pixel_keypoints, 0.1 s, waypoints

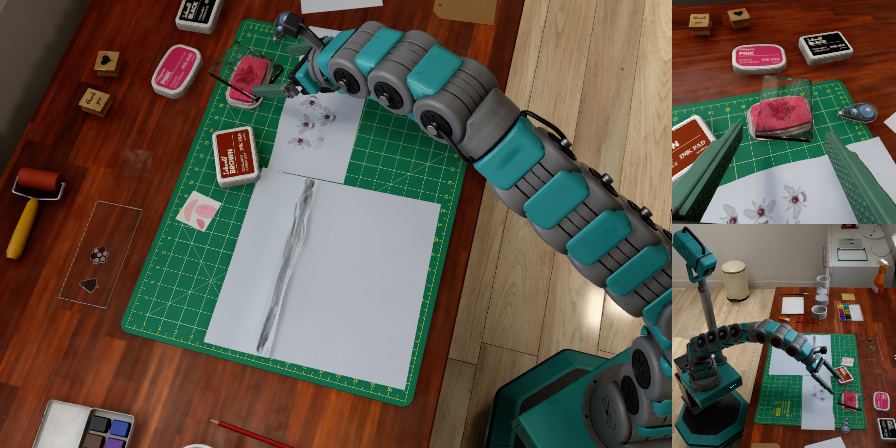R -94 -246 1146, -57 -11 81, 56 -77 29, 80. Camera 1794, -4 -39 -92

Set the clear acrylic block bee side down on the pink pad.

R491266487430309488467242489
